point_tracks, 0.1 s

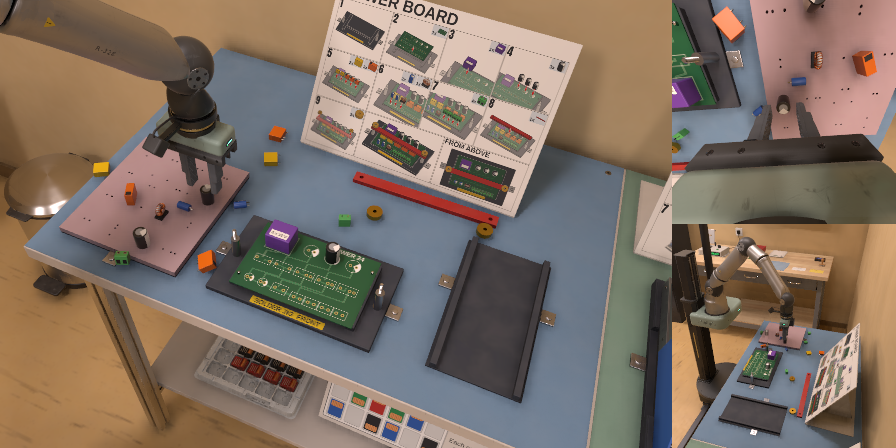R -217 -70 980, -5 65 76, -93 -32 21, 35. Base. Camera 760, 6 -65 -76
0: (194.0, 123.4, 0.890)
1: (217.8, 185.2, 0.975)
2: (188.6, 175.2, 0.986)
base: (0.000, 0.000, 0.000)

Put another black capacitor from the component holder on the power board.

0: (194.9, 126.3, 0.895)
1: (218.5, 187.6, 0.980)
2: (189.4, 177.5, 0.992)
